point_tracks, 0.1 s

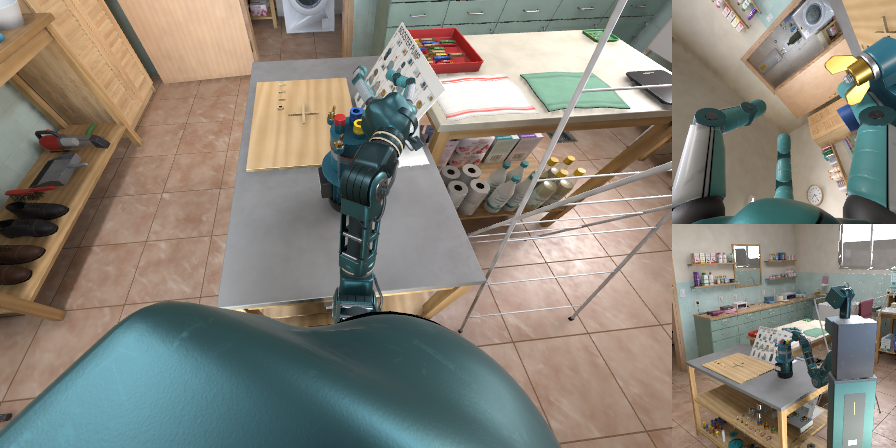R 80 -287 523, -14 -87 47, -93 28 23, 79, tips 0 -33 153, 66 38 154, -29 17 153. Base. Head 34 57. Camera 628, 0 -54 -84
0: (388.1, 122.8, 0.467)
1: (397.7, 72.4, 0.512)
2: (351.1, 92.1, 0.535)
3: (0.000, -0.033, 0.153)
4: (0.066, 0.038, 0.154)
5: (-0.029, 0.017, 0.153)
base: (0.000, 0.000, 0.000)
head: (0.600, 0.999)

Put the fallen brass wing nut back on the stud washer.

0: (387.6, 122.6, 0.467)
1: (396.9, 72.4, 0.512)
2: (351.3, 91.5, 0.534)
3: (0.000, -0.034, 0.153)
4: (0.063, 0.036, 0.156)
